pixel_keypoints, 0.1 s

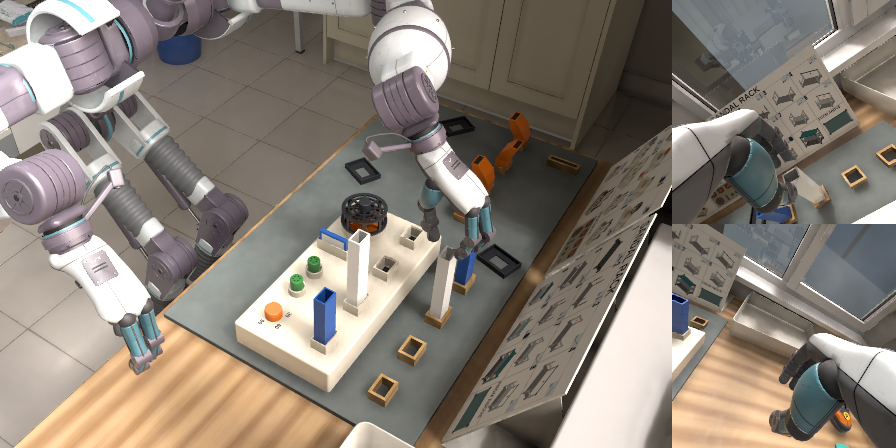R -289 164 1057, -2 73 68, 67 51 -54, 45, tips 22 26 153, 30 90 155, 6 91 155. L 189 26 1248, -1 73 68, -83 -38 40, 34, tips 21 -30 153, 34 -85 155, 9 -85 154. Base. Camera 1077, 1 -73 -68

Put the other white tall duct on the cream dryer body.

R282585500284650501310694499t500500500i500500500 L619450510595522509626542508t500501500i500500500m500500500 B500500500
